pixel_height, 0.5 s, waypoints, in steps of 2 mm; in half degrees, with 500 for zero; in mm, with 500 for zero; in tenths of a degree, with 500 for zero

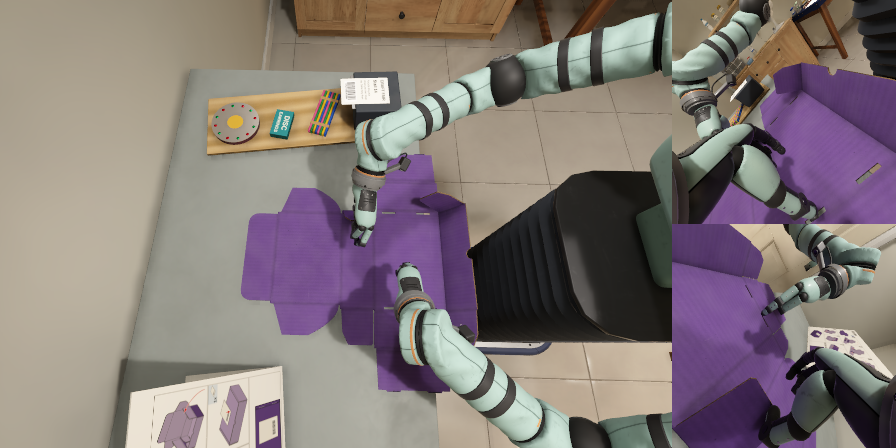R 42 676 228, -28 95 -11, 0 -11 -99, 26, tips 14 13 91, 13 66 92, 5 37 62. L 139 679 103, -1 100 -1, 4 -1 -100, 46, tips 13 3 105, 13 -75 105, 5 -36 62. Base. Camera 1533, 0 94 33, 100 0 0

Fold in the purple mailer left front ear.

R368215447500500500500t499500500i500500499 L427323442500444499497t500496495i500497496m500499500 B500500500
